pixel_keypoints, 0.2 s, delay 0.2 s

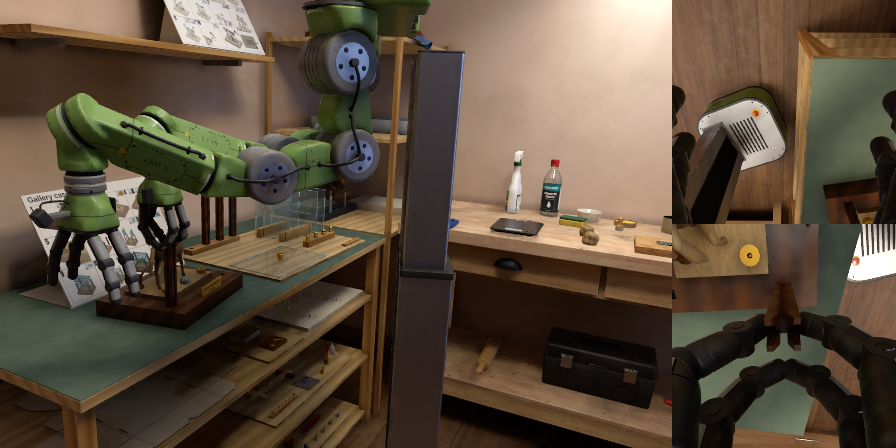R -382 41 1217, -1 95 31, 96 10 -27, 13, tips 18 -14 146, 18 14 146, -18 5 145, -18 -4 145. L -392 96 879, -4 97 23, -88 -14 46, 126, tips 18 74 147, 18 -74 147, -18 -74 147, -18 74 147. Base. Camera 1356, 4 -97 -23

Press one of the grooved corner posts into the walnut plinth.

R325457503326534502334535505t500526486i500462477m500467476r500534474 L252479500 B500500500
